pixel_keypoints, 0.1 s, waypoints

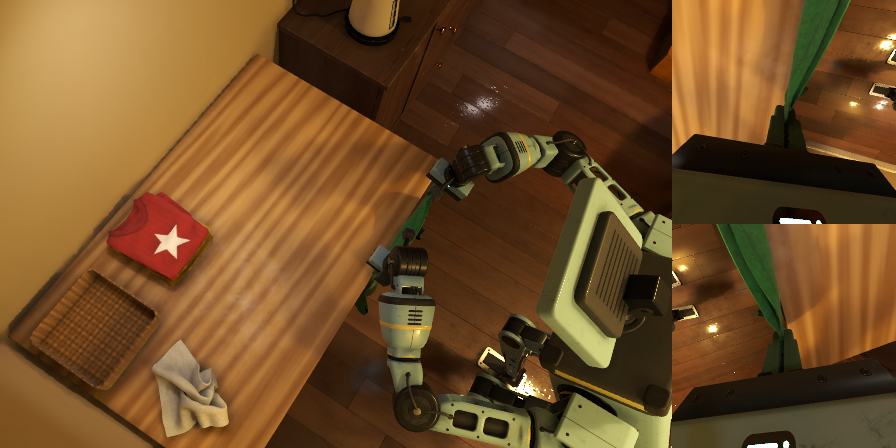R 268 -88 1496, -30 28 91, -78 -62 -7, 3. L 110 124 1394, -24 19 95, 78 62 8, 3. Base. Camera 1412, 10 -37 -92

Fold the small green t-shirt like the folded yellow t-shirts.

R611426511594455509590451510 L550559510541573509536568510 B500500500
